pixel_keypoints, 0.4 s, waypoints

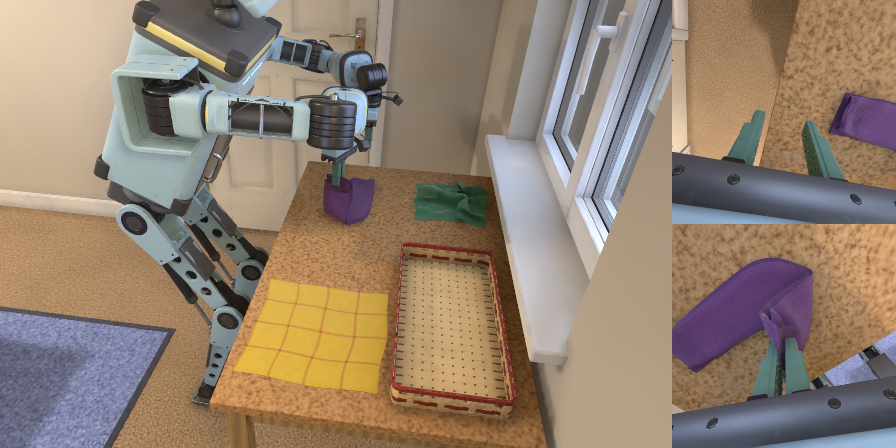R 5 -121 1431, -6 84 53, -53 43 -73, 6. L 103 -264 1642, -1 82 57, -13 56 -82, 42. Base. Camera 1561, 2 -82 -57

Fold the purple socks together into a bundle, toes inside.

R520384553518438552515445547 L533321500 B500500500
